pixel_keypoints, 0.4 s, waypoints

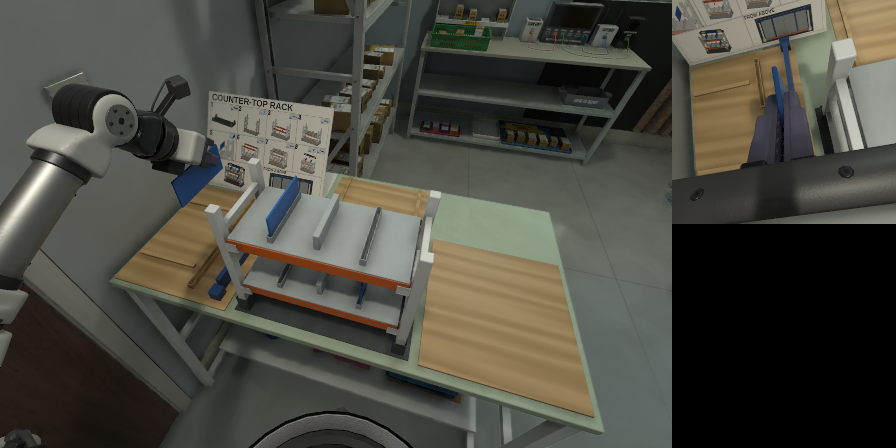R -241 -123 598, 21 3 98, 95 22 -21, 3. Base. Head -2 45. Camera 1472, 0 -71 -70

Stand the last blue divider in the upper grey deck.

R367345393406380414414382416 B500500500 E500501
